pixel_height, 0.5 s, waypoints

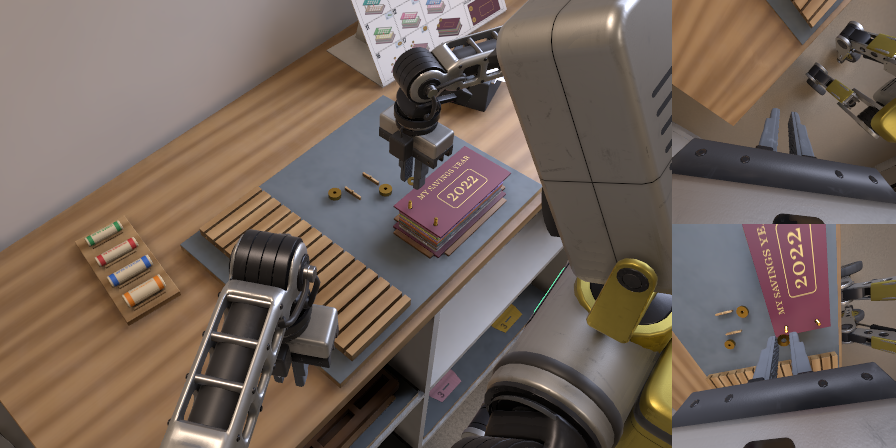R 90 808 767, 0 100 1, 71 1 -70, 17. L -85 706 364, 0 100 0, 98 0 -22, 14. Base. Camera 956, -3 77 64, 100 5 0

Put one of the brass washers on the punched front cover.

R411183136499500500493 L290371250 B500500500
